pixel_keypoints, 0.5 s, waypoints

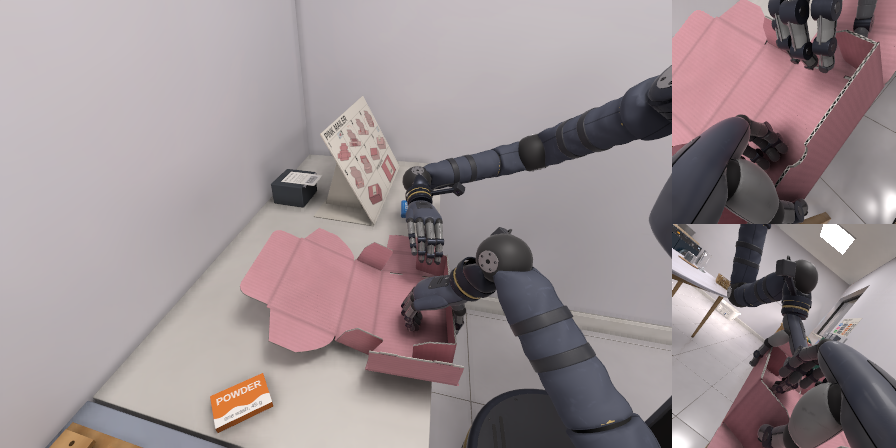R 213 75 724, -2 100 -6, -9 -6 -99, 58, tips 17 10 125, 21 83 125, 4 83 125, -12 84 122, -28 86 109. L 195 191 631, 15 85 50, 81 17 -55, 54, tips 15 -12 124, 20 -83 125, 4 -80 125, -13 -76 122, -28 -79 109. Base. Camera 543, -4 -83 -56

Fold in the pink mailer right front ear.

R596488439593570437600575440t496501500i500500500m500500500r500500500l500500500 L597578510617658506583641503t500499500i501503500m500500500r500500500l500500500 B500500500
